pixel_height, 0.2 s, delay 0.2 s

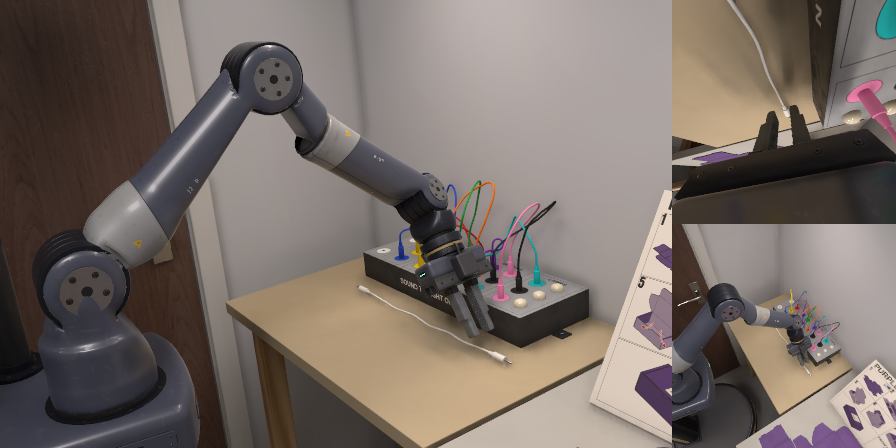R 169 512 1017, 29 84 -46, 85 -1 52, 20. Base. Camera 554, -3 30 95, 99 11 0

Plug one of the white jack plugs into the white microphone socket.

R481332034500500500500 B500500500
